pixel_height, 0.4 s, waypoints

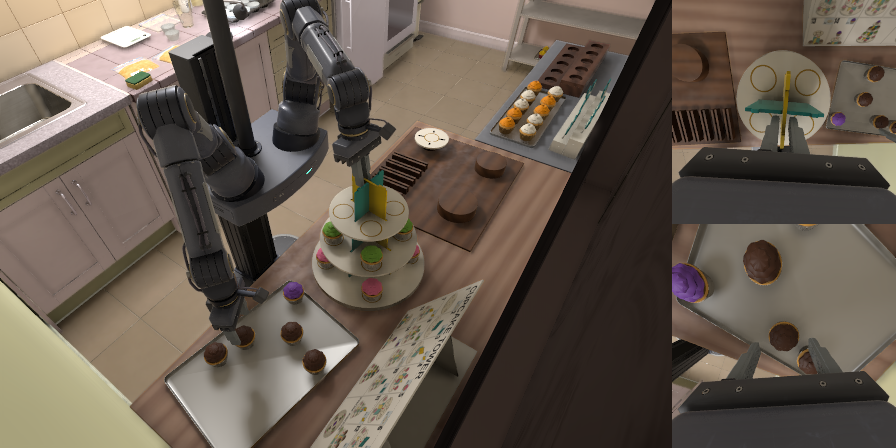R -267 897 516, 4 100 0, -10 0 -99, 69. L 34 678 773, 13 98 -12, -67 0 -74, 13. Base. Camera 988, -3 73 68, 100 4 0

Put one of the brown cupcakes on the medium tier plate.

R239324091500500500500 L370156335487493505539 B500500500
